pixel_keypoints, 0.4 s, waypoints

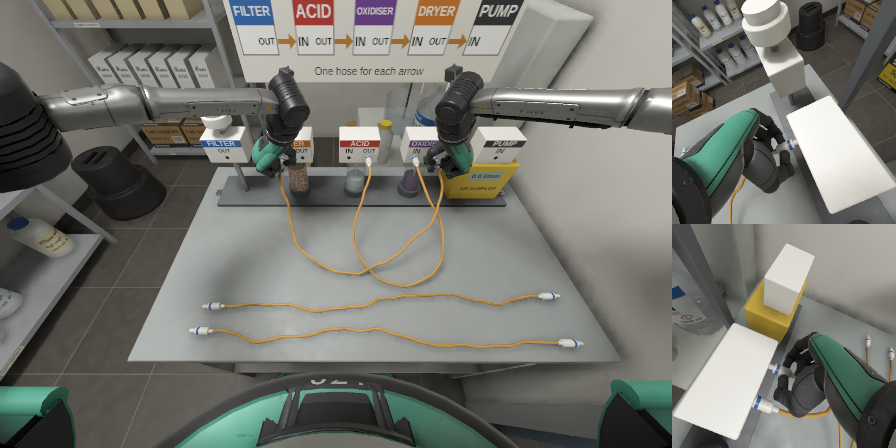R 251 -144 595, -28 29 91, 95 20 23, 2, tips 17 34 106, 19 58 108, 7 45 63, -10 43 56, -22 42 51. L -134 -144 598, 24 32 91, 97 -15 -20, 2, tips 18 -35 105, 18 -58 107, 6 -45 63, -10 -43 56, -22 -42 51. Base. Head 0 49. Camera 538, 0 -60 -80

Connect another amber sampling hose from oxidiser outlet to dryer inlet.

R629365524591407521596409518t504519489i504481487m500500500r500499500l500500500 L425361524452407521447408518t504479487i505521486m500500499r500501500l501501501 B500500500
